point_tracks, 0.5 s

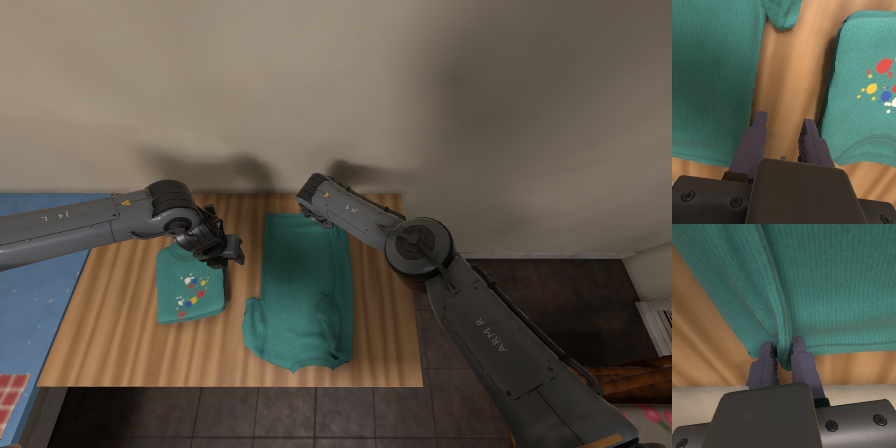R -12 -22 873, 14 11 98, -99 5 13, 18. L -279 97 706, 0 41 91, -100 8 -4, 33. Base. Head 0 66. Camera 816, 0 -41 -91
0: (325.2, 210.5, 0.755)
1: (337.1, 216.0, 0.870)
2: (325.8, 216.6, 0.875)
10: (213.4, 243.9, 0.596)
11: (222.1, 259.7, 0.705)
12: (242.0, 258.0, 0.707)
base: (0.000, 0.000, 0.000)
head: (0.000, 1.150)

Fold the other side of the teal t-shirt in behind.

0: (323.4, 207.1, 0.725)
1: (331.8, 215.6, 0.843)
2: (320.0, 215.7, 0.844)
10: (213.3, 243.9, 0.596)
11: (222.0, 259.7, 0.704)
12: (242.0, 258.0, 0.706)
